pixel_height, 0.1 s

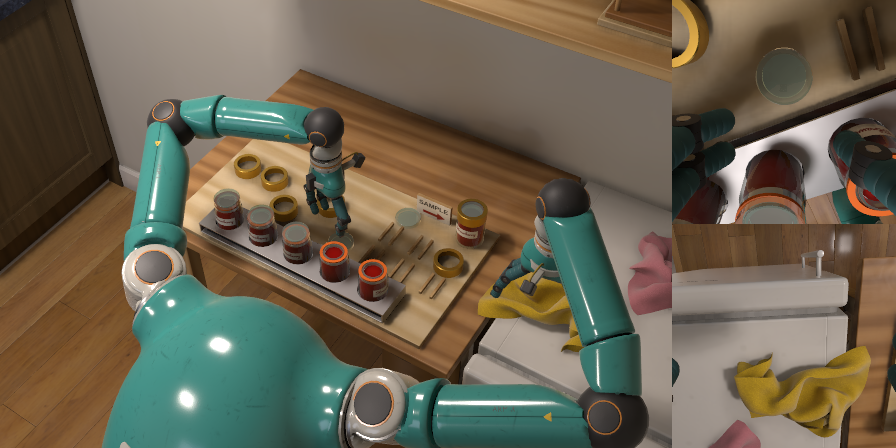R 284 1147 879, 0 100 0, -83 0 56, 126, tips 0 -75 146, 12 74 147, -12 74 147. L -63 1278 1208, 0 100 0, 51 0 -86, 60, tips 0 40 145, 12 -38 146, -12 -38 147. Base. Camera 1383, -3 73 68, 100 4 0

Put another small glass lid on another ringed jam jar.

R540304236i500500500m500500500 L338225072501500499501t500500500i500500500m500499500 B500500500
